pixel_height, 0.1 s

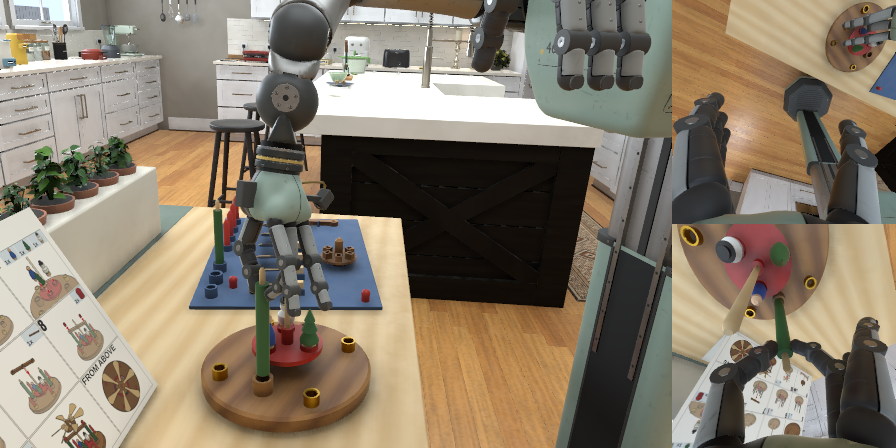R -82 309 623, -11 97 -22, 74 -7 -67, 11, tips 0 -15 144, 23 87 142, 0 14 146, -23 80 145. L 154 15 436, 0 100 0, -27 0 96, 126, tips 0 76 145, 23 -74 147, 0 -74 147, -23 -74 147. Base. Camera 493, 1 34 94, 100 -3 0

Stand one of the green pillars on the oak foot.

R263288180500500500489t500523488i500502499m500464478r500500500 L533058478500500500500 B500500500
